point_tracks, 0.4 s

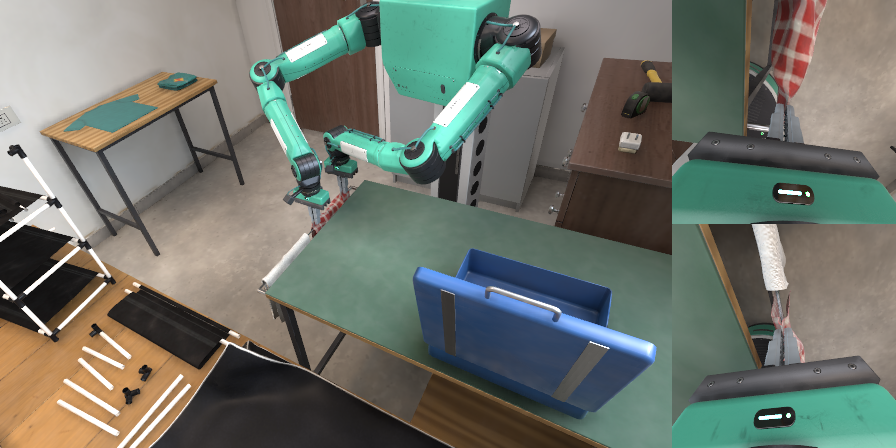R -68 -15 1365, 11 76 65, -85 -27 46, 3. L 28 -127 1484, 12 76 64, -86 -25 45, 3. Base. Camera 1610, -11 -75 -65
0: (309.5, 189.8, 1.288)
1: (317.7, 219.5, 1.360)
2: (312.0, 217.7, 1.371)
10: (339.2, 160.0, 1.407)
11: (340.0, 187.5, 1.489)
12: (345.5, 188.8, 1.479)
base: (0.000, 0.000, 0.000)

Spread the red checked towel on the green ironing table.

0: (308.9, 187.9, 1.284)
1: (317.6, 217.9, 1.356)
2: (311.2, 215.9, 1.368)
10: (339.1, 158.5, 1.402)
11: (340.5, 186.3, 1.483)
12: (345.3, 187.4, 1.474)
